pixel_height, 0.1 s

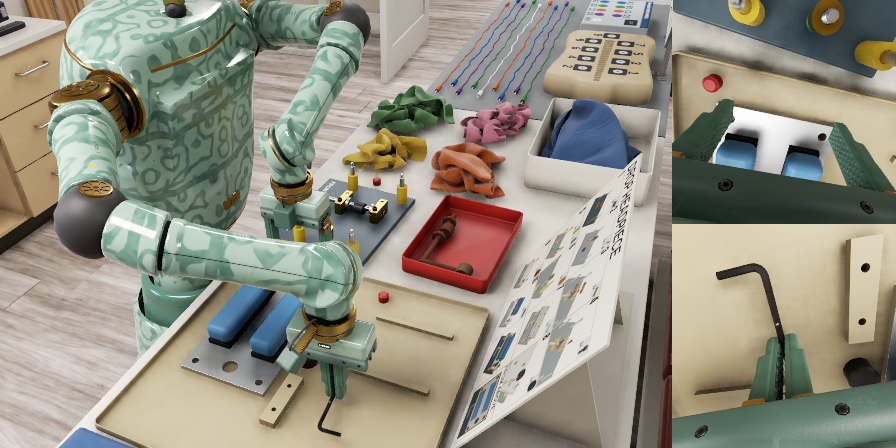R -40 701 601, 0 100 0, -94 0 35, 4. L -102 670 887, 0 100 2, 90 1 -43, 90. Base. Camera 737, -3 57 82, 100 6 0

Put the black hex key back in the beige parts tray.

R335395018500500500496 L299249067500500500500 B500500500
